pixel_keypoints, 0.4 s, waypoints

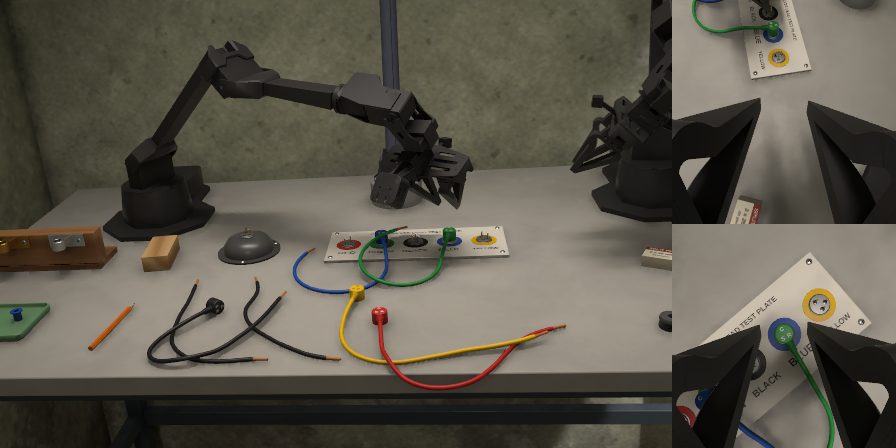R 180 -36 1216, 42 65 63, 72 18 -67, 36. L 377 -93 1142, -55 64 54, 35 -40 84, 36. Camera 511, -9 -93 -37

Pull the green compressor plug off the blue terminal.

R585395501594468503625476501 L802325500
